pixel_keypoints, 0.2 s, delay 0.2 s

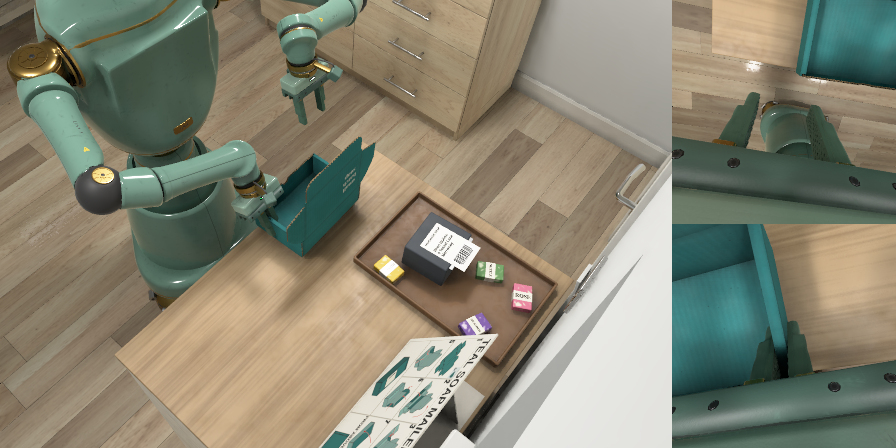R -147 10 1437, 30 71 63, -62 65 -44, 9. L -57 -265 1453, 12 65 75, -69 60 -41, 51. Base. Camera 2061, 2 -55 -84

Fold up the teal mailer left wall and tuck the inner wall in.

R417448500440500499434509501 L467269500 B491587423
